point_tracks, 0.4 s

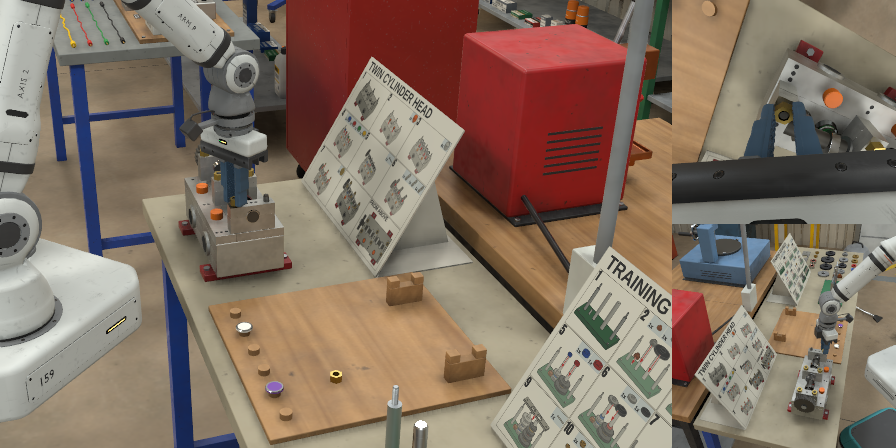R -170 -47 1659, -2 89 46, -77 -31 56, 16. Base. Camera 871, 2 -89 -46
0: (232.3, 128.9, 1.604)
1: (242.0, 198.4, 1.649)
2: (226.7, 192.2, 1.669)
base: (0.000, 0.000, 0.000)

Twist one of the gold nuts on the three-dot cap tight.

0: (232.3, 128.9, 1.604)
1: (245.2, 199.8, 1.645)
2: (223.5, 190.9, 1.674)
